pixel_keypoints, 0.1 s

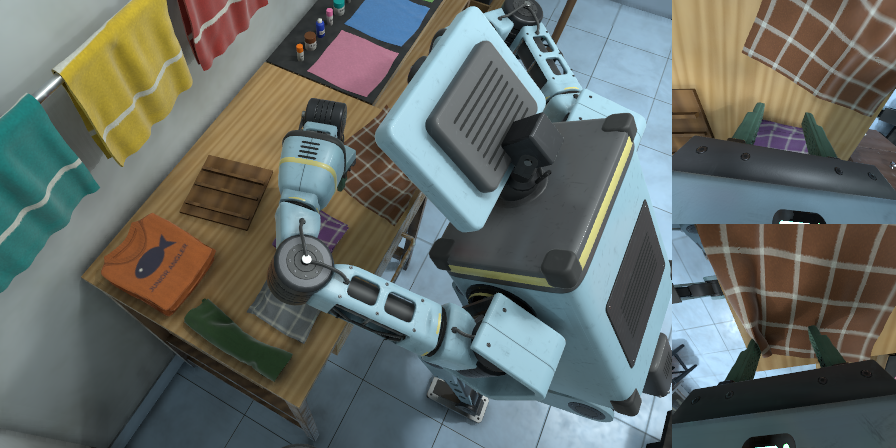R 201 -205 1231, 3 48 88, -89 -39 24, 66. L -16 -101 1131, 2 47 88, 85 45 -26, 54. Base. Camera 1811, -2 -48 -88

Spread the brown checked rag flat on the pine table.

R588313478599374480565355480 L489378504504436505479417504
